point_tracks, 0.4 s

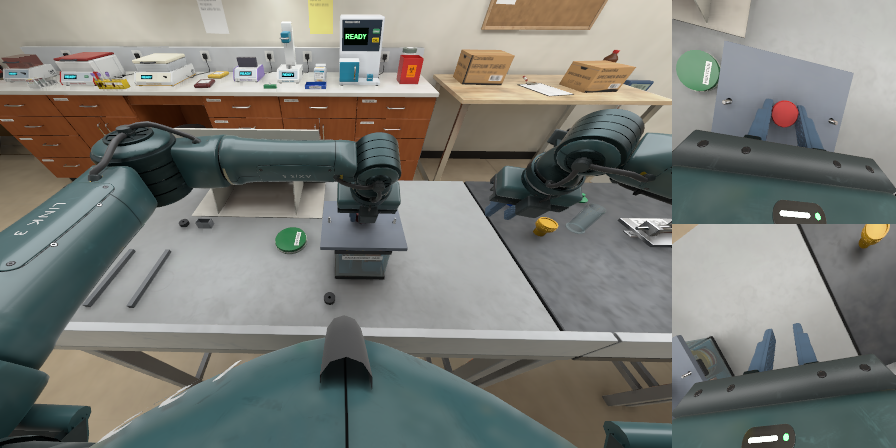R 344 -26 470, 11 35 93, 96 20 -19, 26. L 60 -18 509, 1 33 94, 100 2 -2, 31. Base. Camera 497, 0 -70 -71
0: (541.6, 180.7, 0.359)
1: (487.0, 208.7, 0.475)
2: (511.3, 212.9, 0.466)
10: (367.9, 190.6, 0.395)
11: (372.8, 215.4, 0.508)
12: (350.0, 215.0, 0.509)
base: (0.000, 0.000, 0.000)

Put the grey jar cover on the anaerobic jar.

0: (541.5, 180.5, 0.358)
1: (487.0, 208.5, 0.474)
2: (511.2, 212.7, 0.466)
10: (367.6, 193.7, 0.399)
11: (365.6, 217.4, 0.512)
12: (356.8, 217.2, 0.513)
